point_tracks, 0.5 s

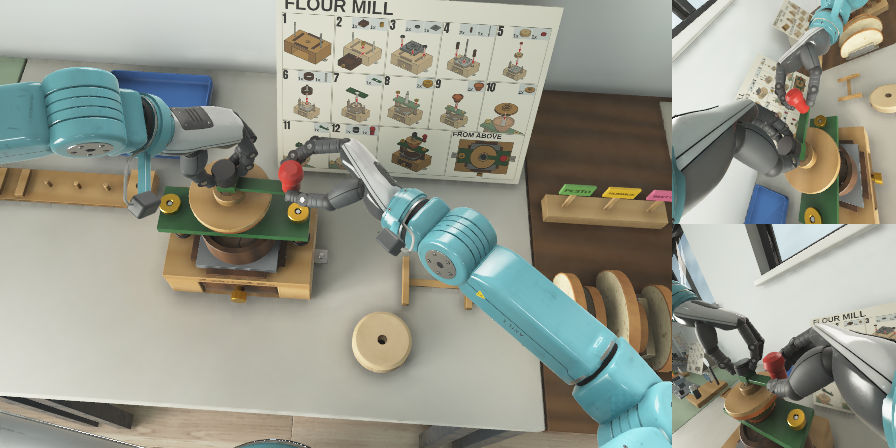R -52 -57 755, -91 12 39, -5 -98 19, 23, tips 15 27 125, 23 65 126, 6 65 126. L -141 -65 749, -2 41 91, -80 54 -26, 24, tips 15 -28 124, 24 -67 125, 7 -67 125. Base. Camera 918, 2 -42 -91
0: (383.6, 163.2, 0.708)
1: (294.5, 194.9, 0.751)
2: (293.4, 161.7, 0.759)
3: (0.015, 0.027, 0.125)
4: (0.023, 0.065, 0.126)
5: (0.006, 0.065, 0.126)
10: (205.1, 115.7, 0.640)
11: (207.2, 179.9, 0.743)
12: (237.0, 162.1, 0.755)
13: (0.015, -0.028, 0.124)
14: (0.024, -0.067, 0.125)
15: (0.007, -0.067, 0.125)
base: (0.000, 0.000, 0.000)

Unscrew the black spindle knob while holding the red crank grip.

0: (383.7, 163.1, 0.708)
1: (294.6, 193.7, 0.751)
2: (293.5, 162.7, 0.759)
3: (0.015, 0.029, 0.124)
4: (0.024, 0.063, 0.125)
10: (206.0, 114.4, 0.641)
11: (223.5, 180.2, 0.744)
12: (222.8, 160.4, 0.756)
13: (0.019, -0.050, 0.117)
14: (0.022, -0.056, 0.123)
15: (0.006, -0.056, 0.121)
